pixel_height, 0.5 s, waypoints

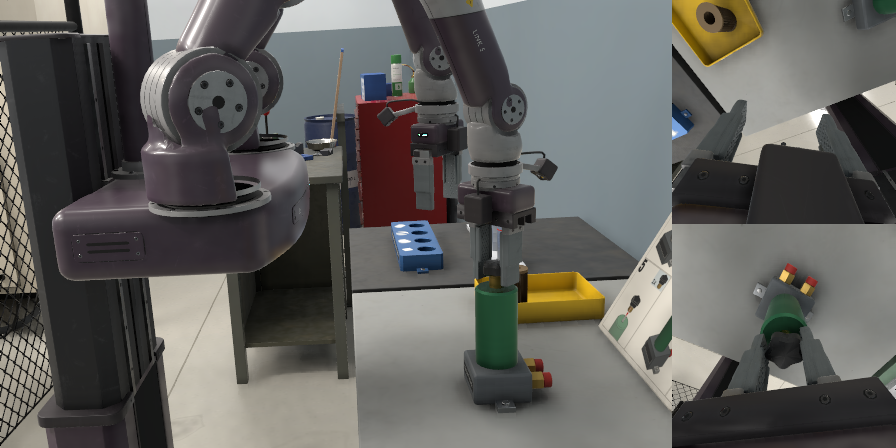R 201 319 948, 0 100 0, 63 0 -78, 37. L 155 258 1172, 0 100 0, -59 0 -81, 82. Base. Camera 496, -1 24 97, 100 6 0

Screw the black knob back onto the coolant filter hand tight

R495272176500481499517 L438195238
